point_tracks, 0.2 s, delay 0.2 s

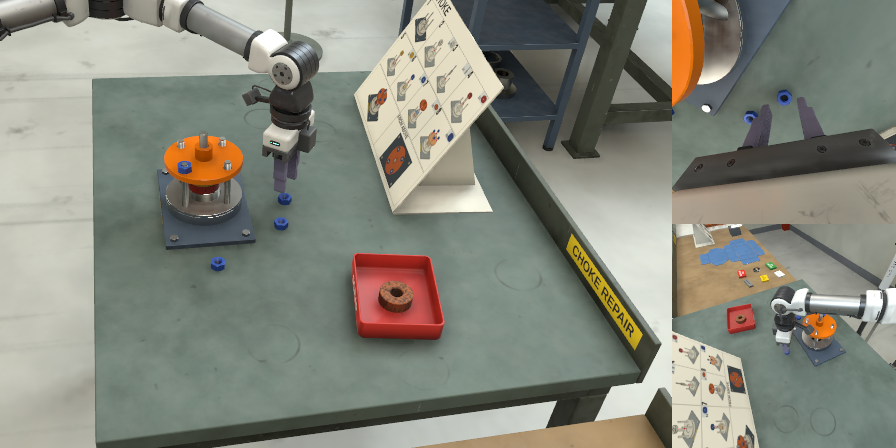R -89 -81 1439, -10 78 62, 38 -55 75, 36. Base. Camera 896, 10 -78 -62
0: (288.8, 119.9, 1.365)
1: (278.0, 185.7, 1.418)
2: (291.4, 169.7, 1.460)
base: (0.000, 0.000, 0.000)

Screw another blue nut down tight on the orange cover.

0: (287.7, 137.3, 1.386)
1: (277.0, 201.5, 1.440)
2: (290.4, 185.3, 1.482)
